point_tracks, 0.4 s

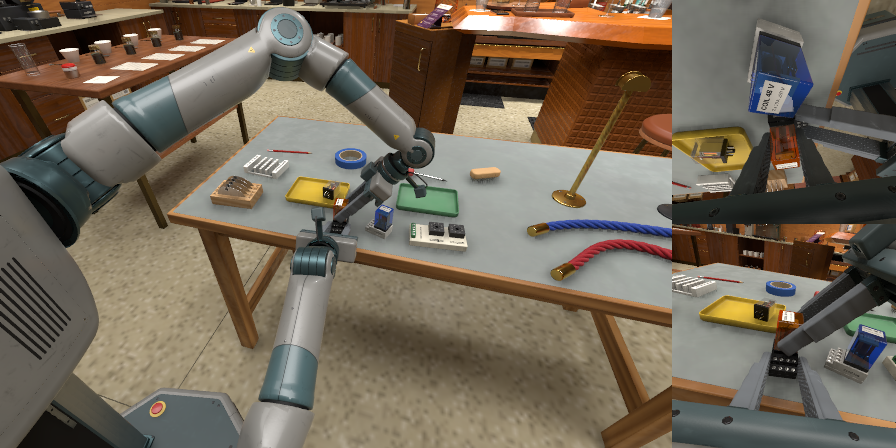R 6 10 832, 18 -26 95, 98 13 -15, 39. L 16 -32 840, -62 51 59, -19 64 -75, 35. Camera 563, -1 -77 -64
0: (328.0, 241.6, 0.718)
1: (326.3, 225.5, 0.836)
2: (348.6, 228.4, 0.827)
10: (372.5, 184.5, 0.769)
11: (339.3, 217.5, 0.820)
12: (342.9, 204.9, 0.860)

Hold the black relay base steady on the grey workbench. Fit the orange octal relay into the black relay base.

0: (328.3, 241.9, 0.719)
1: (334.1, 227.7, 0.835)
2: (341.6, 228.7, 0.832)
10: (372.7, 186.9, 0.774)
11: (338.9, 221.1, 0.819)
12: (343.4, 205.5, 0.870)
